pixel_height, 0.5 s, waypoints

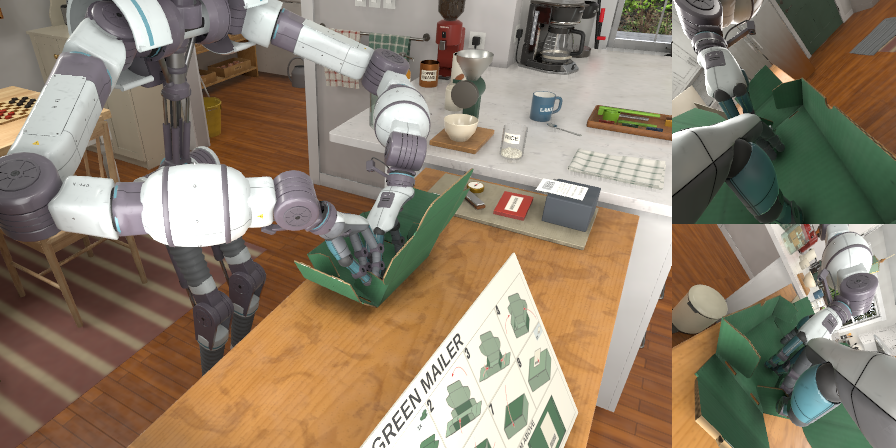R 53 653 865, 41 87 -26, 53 1 85, 0, tips 20 48 153, 28 65 155, 6 64 153. L 108 701 985, 17 98 -12, 53 1 85, 88, tips 20 -5 154, 29 -117 154, 6 -110 155. Base. Camera 725, -1 52 85, 100 2 0

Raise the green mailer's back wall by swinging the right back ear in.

R362276061501508502500t505526489i501477490m500496498 L388261012501500500496t501499500i501506500m500498500 B500500500
